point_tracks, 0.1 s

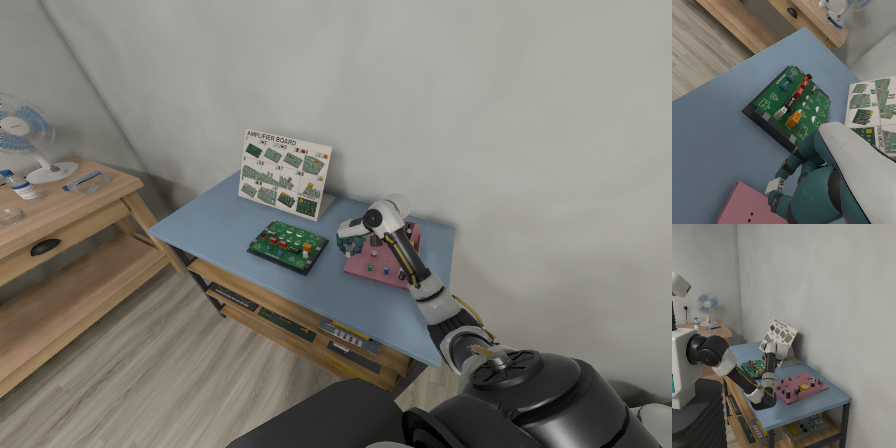R 39 87 718, -1 73 68, -94 -24 23, 3, tips 15 33 124, 16 58 125, 7 44 67, -9 40 59, -21 40 54. Base. Head -26 41. Camera 636, 1 -73 -68
0: (349.4, 223.0, 0.635)
1: (350.6, 251.2, 0.715)
2: (343.8, 249.4, 0.720)
3: (0.015, 0.033, 0.124)
4: (0.016, 0.058, 0.125)
5: (0.007, 0.044, 0.067)
6: (-0.009, 0.040, 0.059)
7: (-0.021, 0.040, 0.054)
base: (0.000, 0.000, 0.000)
head: (-0.450, 0.720)

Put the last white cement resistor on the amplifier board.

0: (328.1, 218.5, 0.629)
1: (331.3, 247.4, 0.709)
2: (325.4, 245.7, 0.714)
3: (0.016, 0.046, 0.120)
4: (0.018, 0.045, 0.120)
5: (0.007, 0.044, 0.066)
6: (-0.010, 0.040, 0.058)
7: (-0.021, 0.040, 0.053)
head: (-0.448, 0.721)
